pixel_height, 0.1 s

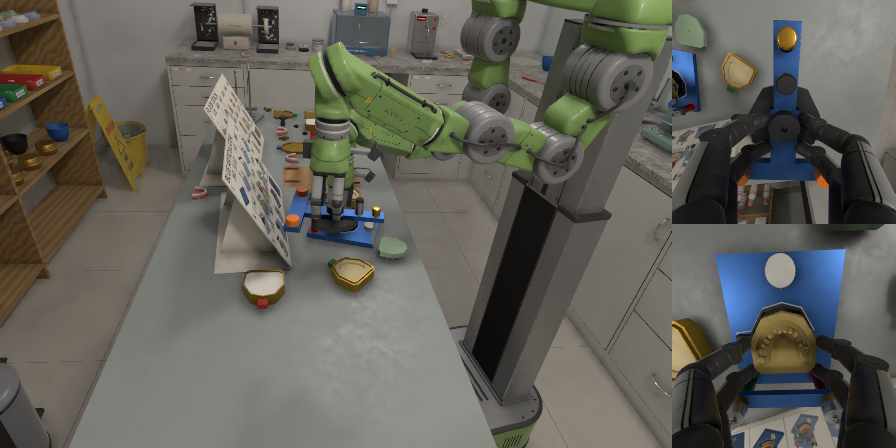R 45 647 1083, 0 100 0, -23 0 -97, 71, tips 19 -44 147, 18 43 147, -18 41 146, -18 -41 146. L 8 428 720, 0 100 0, -8 0 -100, 25, tips 18 21 146, 18 -21 145, -18 -21 145, -18 20 145. Base. Camera 710, 3 54 84, 100 -5 0

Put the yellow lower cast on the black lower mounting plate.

R338210059499501499485t500513499i500482498m500484498r500517498 L327207283500500500485t500477490i500536480m500534484r501465481 B500500500
